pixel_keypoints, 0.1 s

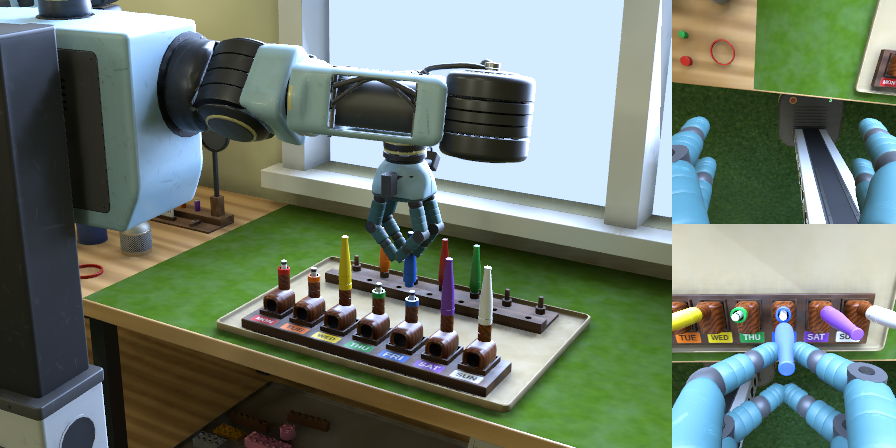R 95 37 1353, 1 94 33, 84 17 -51, 6, tips 19 -10 130, 19 12 130, -19 5 128, -19 -6 128. L -357 -154 1514, 0 94 33, 89 15 -43, 112, tips 19 66 131, 19 -66 131, -19 -66 131, -19 66 131. Base. Camera 1439, -1 -94 -33

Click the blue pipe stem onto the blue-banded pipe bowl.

R567416504561537502573541504t500517491i500472484m500480487r500520488 L268240500308360500243347500 B500500500
